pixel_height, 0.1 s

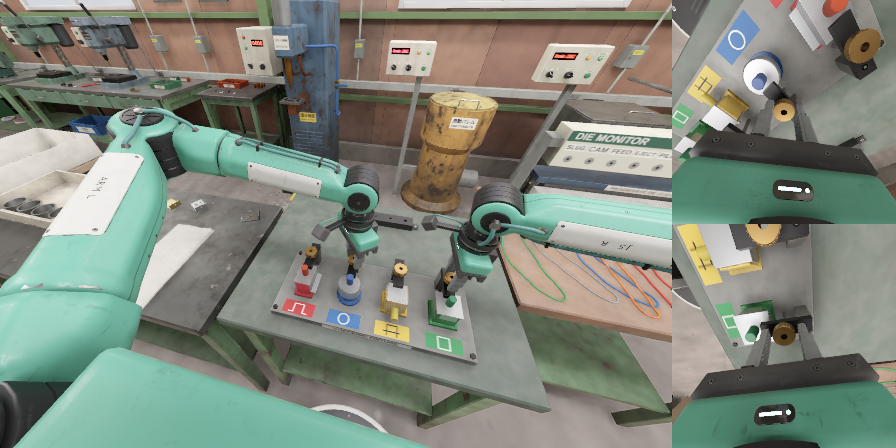R 270 451 293, -1 100 0, 23 0 97, 40. L 46 449 349, 0 100 0, -39 0 92, 30. Base. Camera 561, 0 69 73, 100 0 0

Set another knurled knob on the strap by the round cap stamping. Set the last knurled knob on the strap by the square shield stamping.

R451277110500494500505 L354258109500526501510 B500500500
